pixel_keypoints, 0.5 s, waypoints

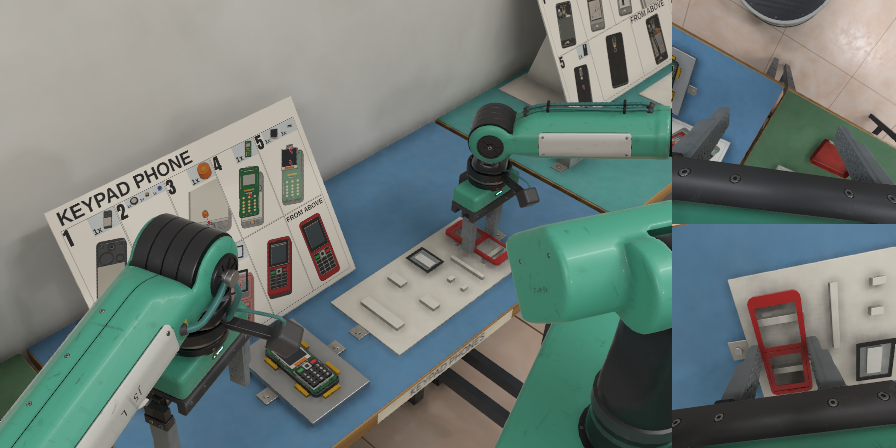R 239 21 1468, 0 77 64, -73 44 -52, 47. L -130 192 890, 0 77 64, -46 57 -68, 110. Camera 987, 0 -77 -64

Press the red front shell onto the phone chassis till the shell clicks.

R627435466631511466608535469 L359660499334852500406717500
